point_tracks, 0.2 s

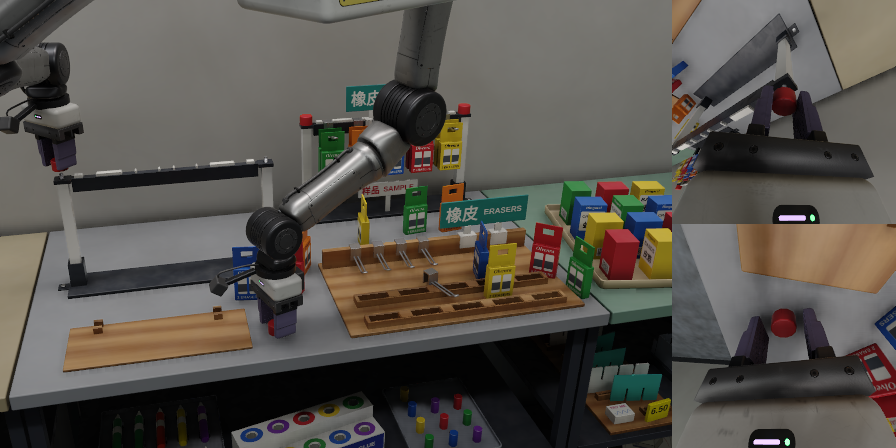R -103 172 1294, 0 90 43, -54 -36 76, 45. L -502 -118 1331, 0 90 43, -85 -23 47, 27. Base. Camera 1583, 0 -90 -43
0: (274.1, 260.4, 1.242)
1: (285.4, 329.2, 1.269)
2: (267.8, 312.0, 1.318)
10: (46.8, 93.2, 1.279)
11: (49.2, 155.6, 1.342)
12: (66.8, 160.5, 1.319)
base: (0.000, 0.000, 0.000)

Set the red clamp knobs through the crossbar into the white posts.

0: (273.9, 261.2, 1.242)
1: (282.1, 327.2, 1.276)
2: (270.1, 315.4, 1.310)
10: (46.8, 93.2, 1.279)
11: (50.4, 156.0, 1.340)
12: (65.6, 160.1, 1.321)
